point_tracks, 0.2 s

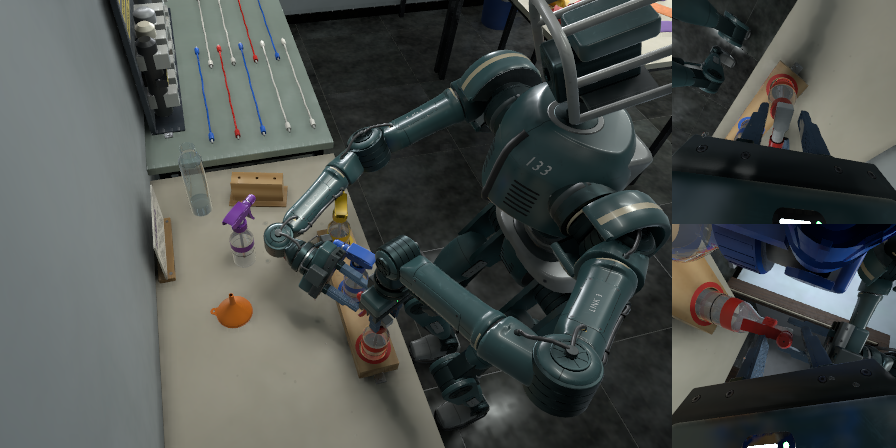R 50 147 1050, 83 54 -16, 44 -79 -42, 47. L 96 188 1013, -4 63 77, -76 48 -43, 42. Base. Camera 1087, 4 -63 -78
0: (311.6, 262.2, 1.069)
1: (351.8, 306.2, 1.064)
2: (366.8, 282.4, 1.036)
10: (390.6, 284.9, 0.920)
11: (371.9, 326.2, 1.000)
12: (394.3, 308.7, 1.026)
base: (0.000, 0.000, 0.000)

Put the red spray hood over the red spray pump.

0: (303.1, 254.4, 1.074)
1: (342.9, 298.4, 1.069)
2: (357.5, 274.7, 1.040)
10: (391.8, 279.8, 0.907)
11: (372.7, 322.0, 0.987)
12: (395.4, 304.5, 1.013)
